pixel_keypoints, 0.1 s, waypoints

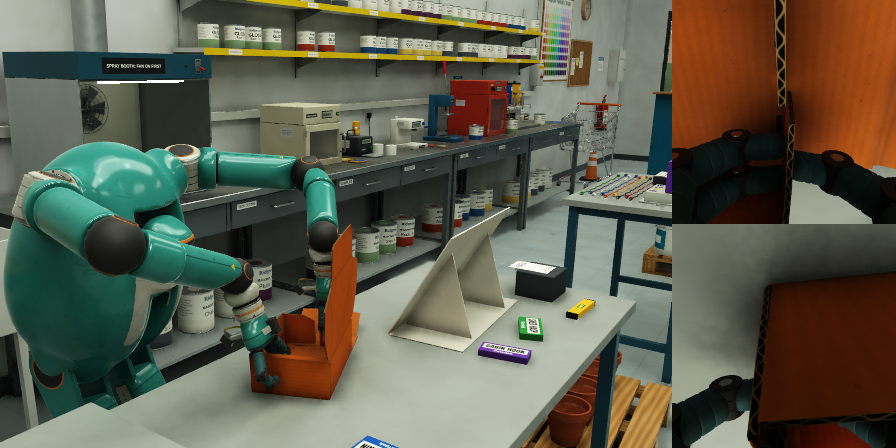R -112 317 1345, 36 92 13, 24 -23 94, 8, tips 0 -12 125, 12 13 130, -12 14 128. L -3 257 1561, 11 97 20, 25 -22 94, 0, tips 0 9 128, 12 -6 129, -12 -6 129. Base. Camera 1438, 1 -97 -23

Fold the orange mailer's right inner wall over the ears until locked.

R421661501443745504445739499t500512493i500481488m500498499 L493596502499667503497672503t500488494i500509495m500509496 B500499500
